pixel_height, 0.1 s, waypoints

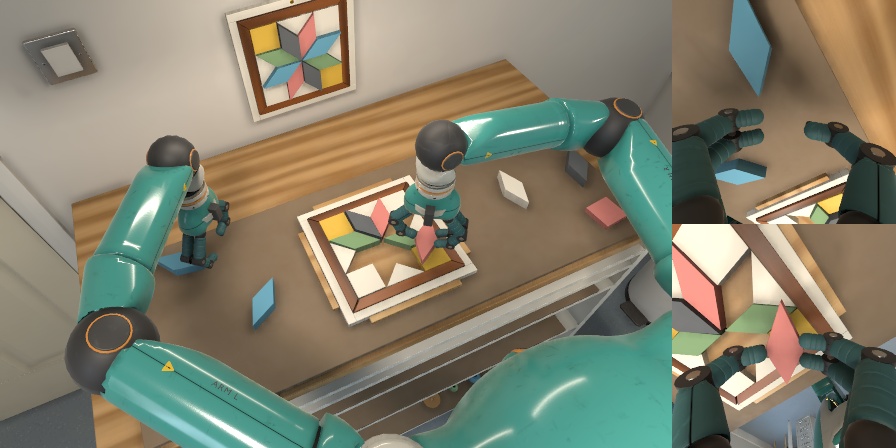R 122 708 476, 1 100 0, 97 -1 -25, 31, tips 0 -26 130, 12 22 131, -12 23 131. L -272 721 484, 0 100 0, 28 0 96, 39, tips 0 29 129, 12 -28 131, -12 -28 130. Base. Camera 778, -5 81 59, 100 6 0

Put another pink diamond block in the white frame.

R395248064499478500486t500510496i500493497m500492497 L185252054499489500499t500499500i500501500m500500500 B500501500
